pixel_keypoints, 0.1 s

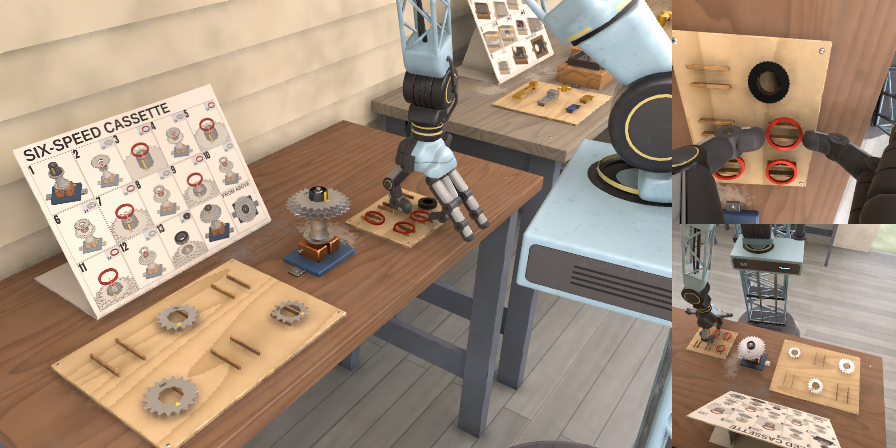R 173 -17 1404, -1 87 50, 79 31 -53, 41, tips 0 -33 157, 30 125 156, 0 31 160, -30 125 157. Camera 693, 0 -87 -50

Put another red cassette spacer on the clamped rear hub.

R587407500572480498593492502t500504500i500500500m500495500r500500500
